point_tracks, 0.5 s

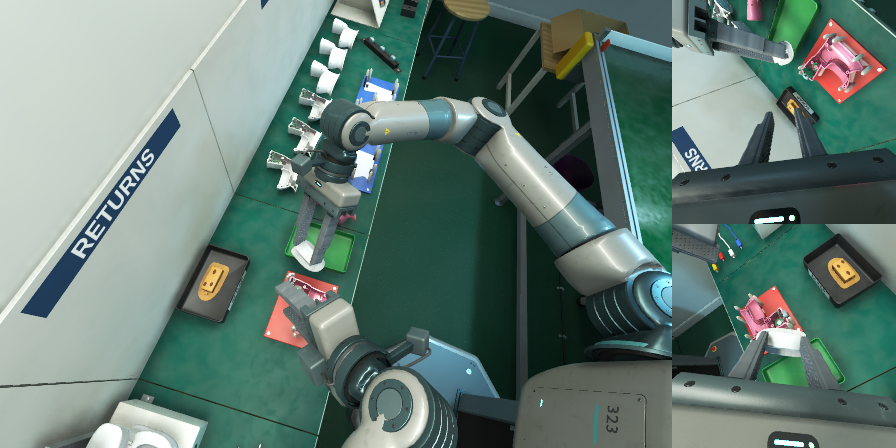R -57 51 628, -29 83 48, -61 -55 57, 53. L -75 122 487, -55 -21 81, 22 90 38, 34. Base. Camera 699, 13 -43 -90
0: (323.0, 197.1, 0.571)
1: (317.4, 258.4, 0.608)
2: (297.6, 237.4, 0.649)
10: (327.4, 338.5, 0.390)
11: (292.4, 312.8, 0.497)
12: (283.2, 285.8, 0.477)
base: (0.000, 0.000, 0.000)

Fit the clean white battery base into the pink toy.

0: (309.9, 210.4, 0.526)
1: (289.8, 273.6, 0.555)
2: (291.9, 253.0, 0.609)
10: (342.0, 331.4, 0.399)
11: (301.4, 311.1, 0.504)
12: (296.6, 282.1, 0.488)
